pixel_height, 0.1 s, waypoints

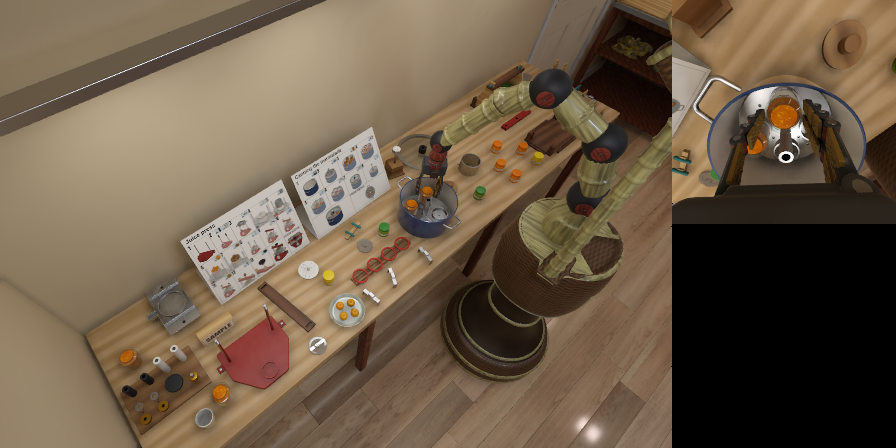R 387 1339 1114, 0 100 0, 99 0 -10, 62. Base. Camera 1435, 0 82 57, 100 0 0

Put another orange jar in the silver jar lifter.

R426190094500500500491
